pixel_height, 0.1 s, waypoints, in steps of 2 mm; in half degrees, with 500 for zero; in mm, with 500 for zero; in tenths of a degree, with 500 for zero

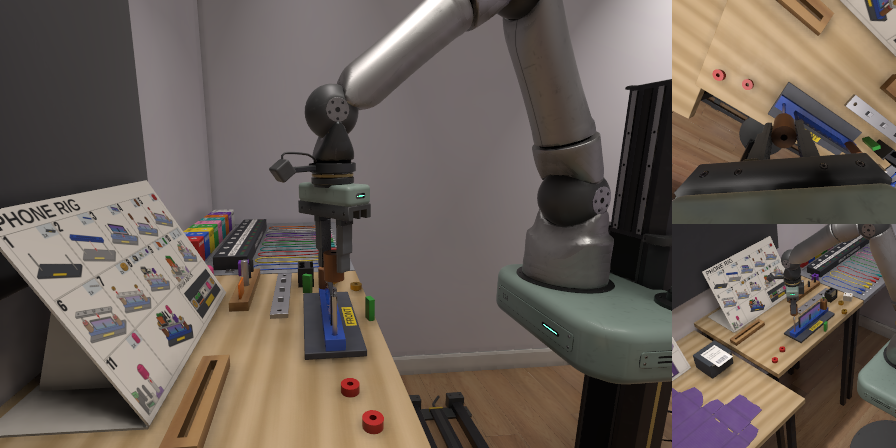R -5 172 555, 1 100 -1, -69 1 72, 31. Base. Camera 1129, 0 20 98, 100 1 0

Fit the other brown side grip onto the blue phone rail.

R333261478500500500469 B500500500
